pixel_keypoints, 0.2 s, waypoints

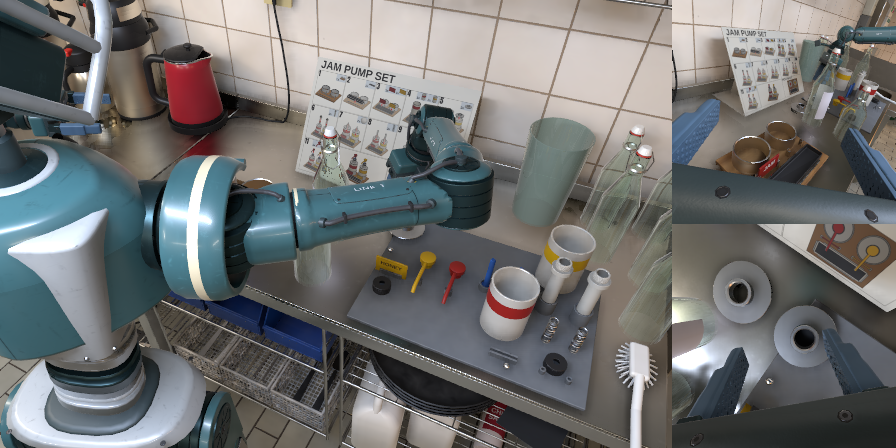R 150 -74 1110, -17 56 81, 94 -17 31, 68. L -499 -234 1060, 98 -4 18, 16 68 -72, 110. Base. Camera 819, 0 -73 -68

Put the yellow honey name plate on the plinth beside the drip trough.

R574390481542452484584446476 L203333500
